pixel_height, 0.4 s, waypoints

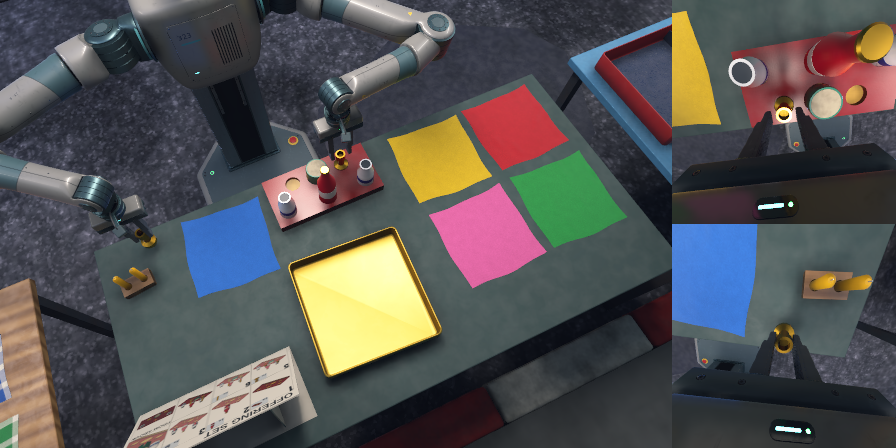R -609 1190 495, 0 100 0, -92 0 -40, 30. L -40 1176 747, 0 100 0, -91 0 -41, 44. Base. Camera 1274, -4 92 40, 100 4 0

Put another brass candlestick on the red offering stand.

R157219128500500500495 L343136169 B500500500
